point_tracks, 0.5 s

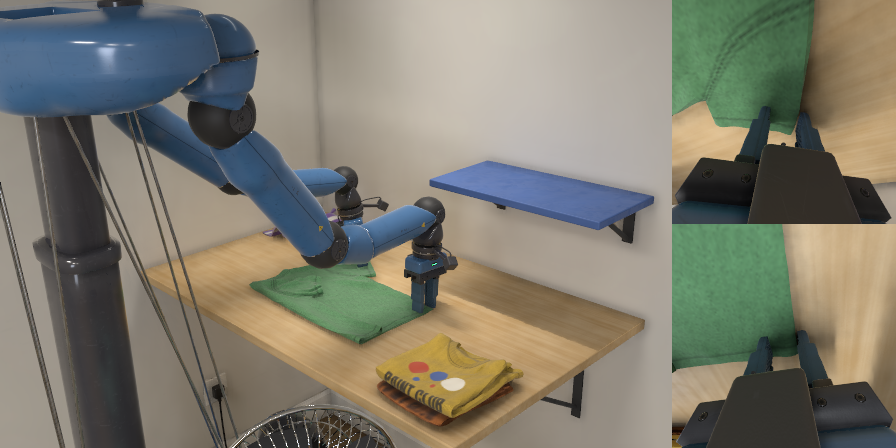R 207 188 1798, -1 95 31, 75 -20 63, 33. L 69 95 2061, 22 93 28, -2 -29 96, 34. Base. Camera 815, -4 -94 -34
0: (425.3, 255.1, 1.761)
1: (415.4, 306.2, 1.781)
2: (430.7, 300.2, 1.815)
10: (351.2, 216.6, 2.026)
11: (360.1, 255.2, 2.086)
12: (361.2, 261.8, 2.035)
base: (0.000, 0.000, 0.000)

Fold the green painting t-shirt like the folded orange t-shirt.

0: (425.3, 256.0, 1.762)
1: (416.0, 306.9, 1.783)
2: (430.3, 301.3, 1.814)
10: (351.3, 217.4, 2.027)
11: (360.2, 256.5, 2.083)
12: (361.2, 262.0, 2.040)
base: (0.000, 0.000, 0.001)
